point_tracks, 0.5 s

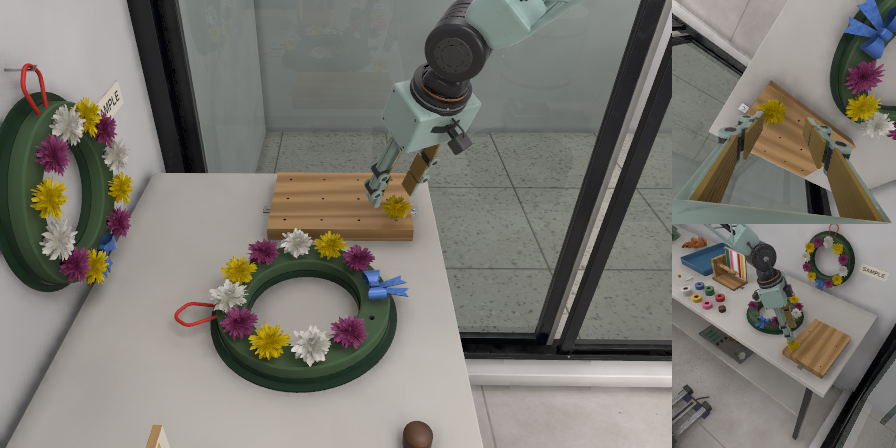R 108 -67 1009, -19 54 82, -87 29 -39, 69. Base. Camera 655, -1 -80 -61
0: (412.7, 144.6, 0.911)
1: (412.2, 180.7, 1.027)
2: (372.7, 193.4, 0.992)
base: (0.000, 0.000, 0.000)

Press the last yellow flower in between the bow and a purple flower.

0: (418.6, 143.3, 0.934)
1: (418.1, 178.0, 1.051)
2: (379.5, 190.6, 1.017)
